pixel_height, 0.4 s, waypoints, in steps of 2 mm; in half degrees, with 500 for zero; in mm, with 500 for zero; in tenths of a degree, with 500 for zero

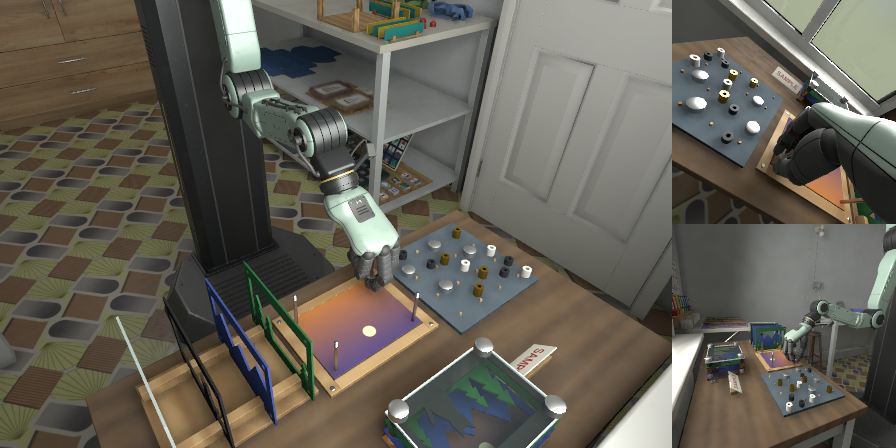R 65 554 573, 0 100 0, 59 0 -81, 5, tips 20 44 148, 31 68 150, 8 69 149, -14 52 67. Base. Camera 1304, 0 61 79, 100 -1 0

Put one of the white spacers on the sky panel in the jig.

R370273375500500500503t500498500i500502500m500502500r500500500 B500500500
